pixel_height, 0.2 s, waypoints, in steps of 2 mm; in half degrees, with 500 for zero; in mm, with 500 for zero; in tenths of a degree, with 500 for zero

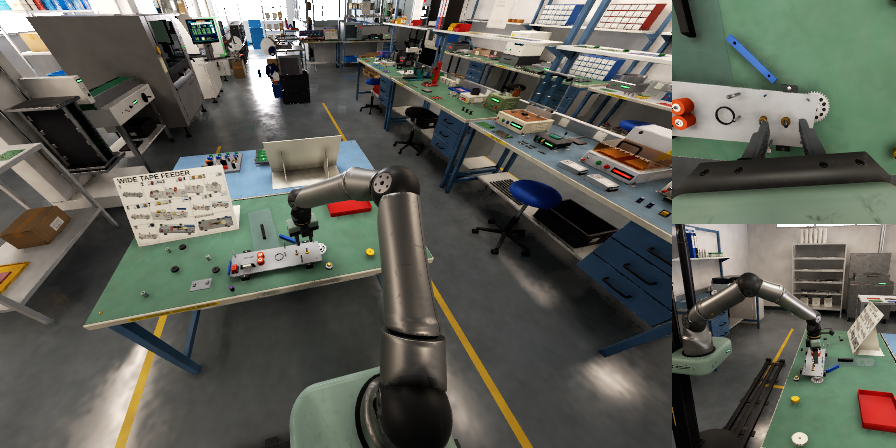R -128 677 603, -4 100 8, 92 0 39, 42. Base. Camera 1566, 0 70 72, 100 0 0

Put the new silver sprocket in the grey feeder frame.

R305239444502482501500 B500501500
